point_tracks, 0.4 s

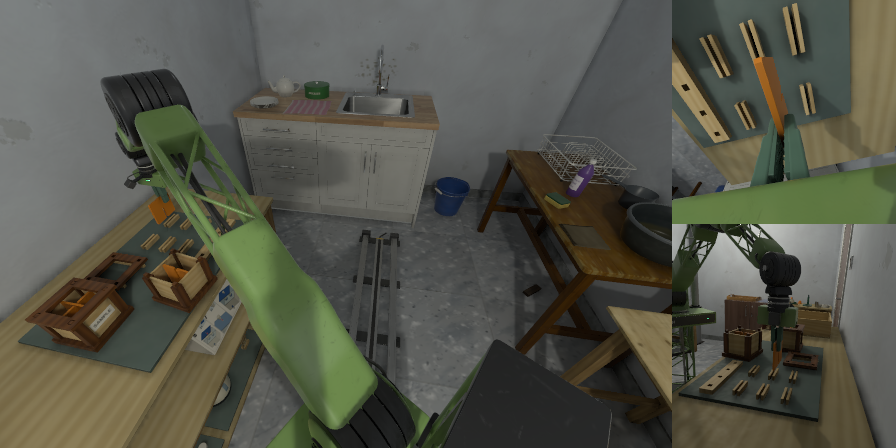R -649 -82 1064, -1 76 65, -98 -14 16, 5. Base. Camera 767, 0 -76 -64
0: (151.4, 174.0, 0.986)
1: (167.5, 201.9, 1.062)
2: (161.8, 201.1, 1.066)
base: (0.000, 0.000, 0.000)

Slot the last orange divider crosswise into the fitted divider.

0: (150.1, 178.9, 0.908)
1: (167.1, 208.8, 0.983)
2: (162.2, 207.9, 0.987)
